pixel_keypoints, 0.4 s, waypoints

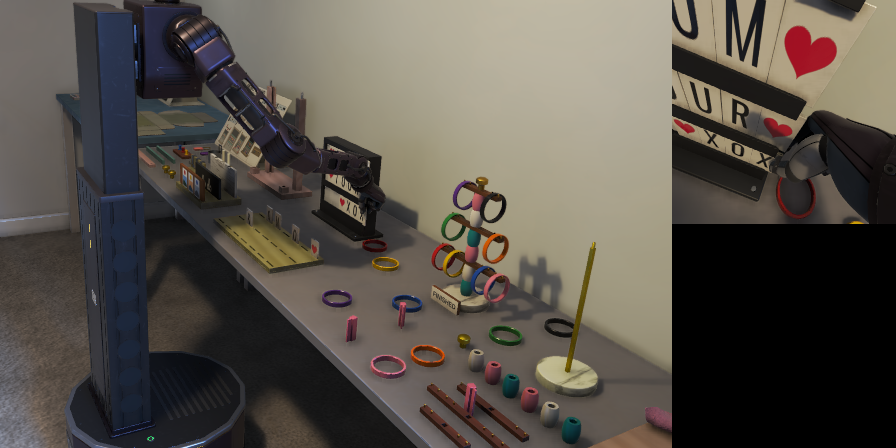R 89 -40 2013, -23 76 61, 91 -6 42, 3, tips 13 28 105, 13 49 106, 5 38 55, -8 35 49, -18 34 44. Base. Camera 738, 6 -94 -35

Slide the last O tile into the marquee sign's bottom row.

R541432485526482485536481487t500498500i500505500m500499506r500500503l500500504 B500500500
